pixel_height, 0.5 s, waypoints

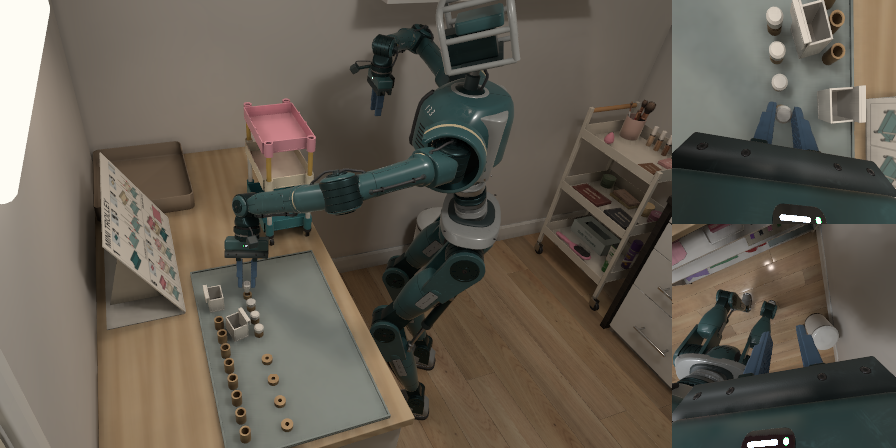R 181 752 1591, -1 100 0, -25 0 97, 34. L -171 989 1001, 2 91 -42, -100 -1 -6, 22. Base. Camera 1049, 4 61 79, 100 -7 0

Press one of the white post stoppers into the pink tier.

R375108297 L225212203510558498478 B500500500
